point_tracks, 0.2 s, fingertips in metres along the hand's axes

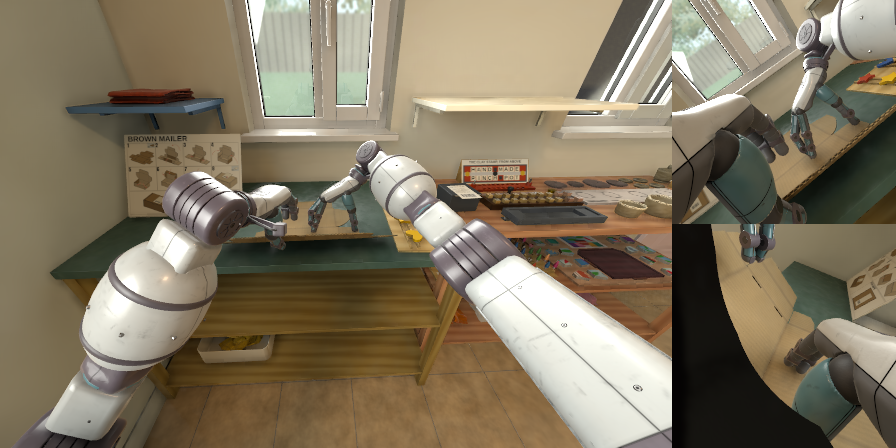R -6 9 773, -4 95 31, -100 -1 -8, 116, tips 22 -10 153, 30 126 155, 6 126 155. L -125 10 576, 8 56 82, -18 82 -55, 66, tips 21 -14 153, 30 -100 154, 6 -101 155. Base. Head -3 33. Camera 444, 0 -84 -54
0: (334.6, 189.7, 0.735)
1: (353.5, 225.8, 0.778)
2: (312.8, 225.4, 0.767)
3 thumb: (0.022, -0.010, 0.153)
4 index: (0.030, 0.126, 0.155)
5 middle: (0.006, 0.126, 0.155)
10: (269.8, 195.1, 0.478)
11: (279.4, 242.1, 0.553)
12: (289.6, 213.4, 0.600)
13 thumb: (0.021, -0.014, 0.153)
14 index: (0.030, -0.100, 0.154)
15 middle: (0.006, -0.101, 0.155)
base: (0.000, 0.000, 0.000)
head: (-0.053, 0.568)

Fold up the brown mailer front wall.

0: (334.5, 194.1, 0.745)
1: (353.6, 229.6, 0.786)
2: (313.3, 229.5, 0.775)
3 thumb: (0.021, -0.009, 0.153)
5 middle: (0.005, 0.127, 0.155)
10: (275.5, 167.6, 0.517)
11: (280.5, 218.8, 0.574)
12: (291.0, 197.9, 0.630)
13 thumb: (0.021, -0.018, 0.153)
15 middle: (0.006, -0.101, 0.154)
head: (-0.052, 0.570)
